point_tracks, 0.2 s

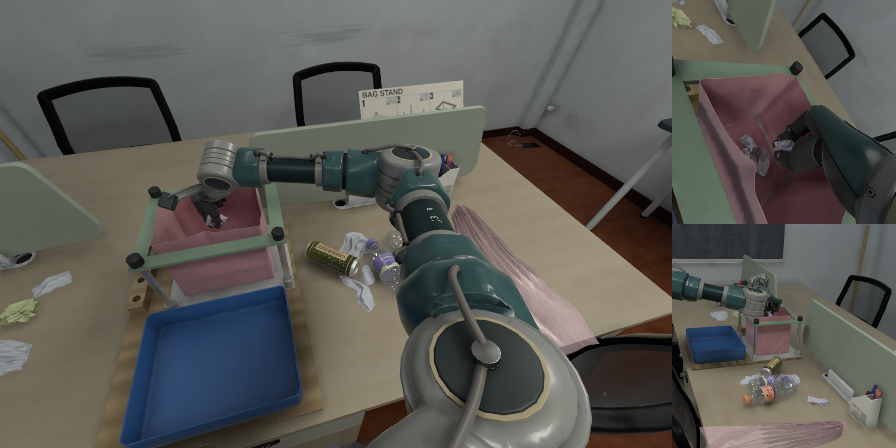R -291 -5 682, 0 70 71, -77 -46 45, 0, tips 15 37 125, 23 49 125, 6 48 126, -10 41 60, -22 40 54. Base. Head -50 45. Camera 1404, 0 -70 -71
0: (195.7, 180.3, 0.597)
1: (215.6, 222.8, 0.678)
2: (210.8, 219.0, 0.687)
3: (0.015, 0.037, 0.125)
4: (0.023, 0.049, 0.125)
5: (0.006, 0.048, 0.126)
6: (-0.010, 0.041, 0.060)
7: (-0.022, 0.040, 0.054)
base: (0.000, 0.000, 0.000)
head: (-0.870, 0.785)

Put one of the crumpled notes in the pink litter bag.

0: (197.1, 182.8, 0.602)
1: (216.6, 224.7, 0.683)
2: (211.8, 220.8, 0.692)
3: (0.015, 0.036, 0.124)
4: (0.024, 0.056, 0.126)
5: (0.006, 0.055, 0.125)
6: (-0.010, 0.041, 0.062)
7: (-0.021, 0.040, 0.056)
head: (-0.869, 0.786)
